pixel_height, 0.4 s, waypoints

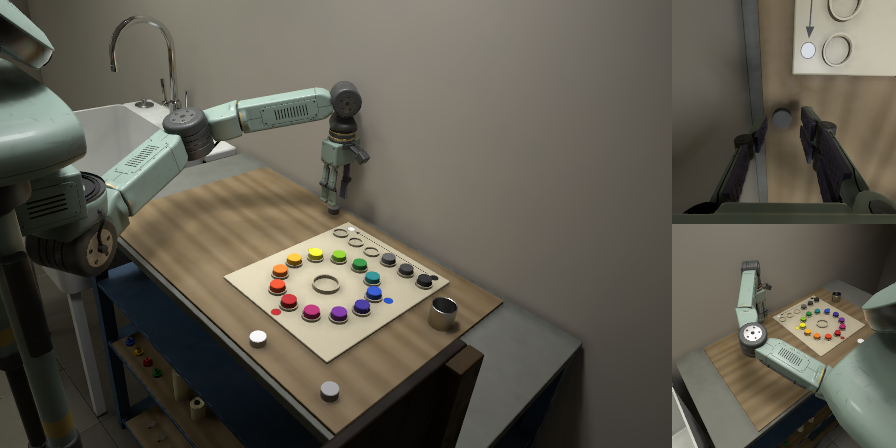R 55 612 1181, 0 100 -1, -70 0 -71, 42. Base. Camera 678, 5 51 86, 100 -9 0

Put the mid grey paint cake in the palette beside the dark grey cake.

R334192063501501501500 B500500500
